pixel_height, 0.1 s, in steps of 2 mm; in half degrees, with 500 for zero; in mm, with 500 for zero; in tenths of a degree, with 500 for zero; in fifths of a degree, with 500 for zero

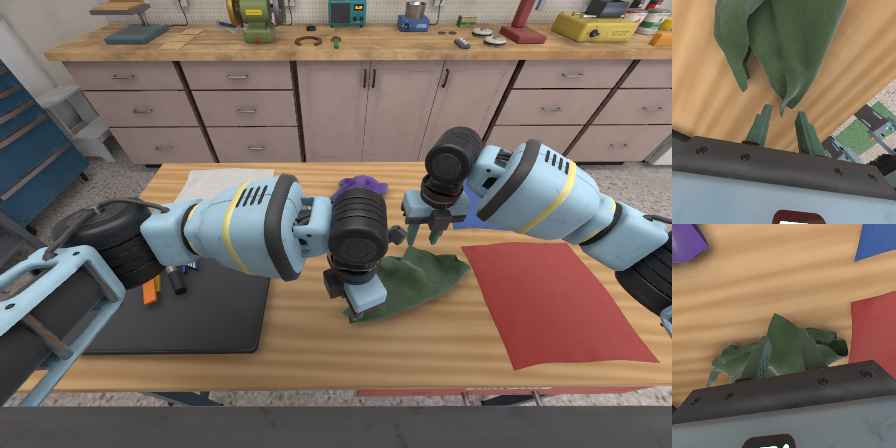R 187 443 349, 1 100 -1, 100 -1 5, 39. L 28 444 202, 0 100 -1, 39 -1 -92, 34. Base. Head 0 49. Camera 1360, 0 75 66, 100 0 0

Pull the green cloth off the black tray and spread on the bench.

R419238457500506500500 L351302457500500500500 B500500500
